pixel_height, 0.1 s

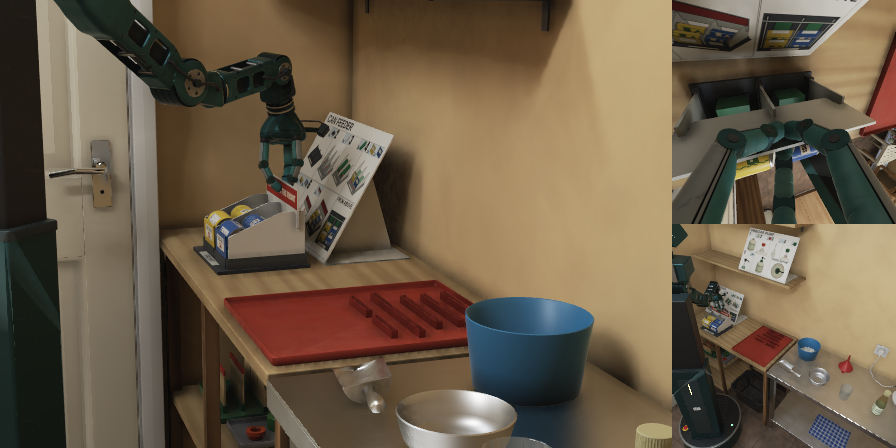R -106 433 2319, 4 94 -34, -22 -32 -92, 1, tips 0 -7 152, 6 4 152, -10 6 153. Base. Camera 587, 0 22 98, 100 -1 0

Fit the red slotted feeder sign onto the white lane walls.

R283185152500500500499t500499500i501500500m499500500 B500500500
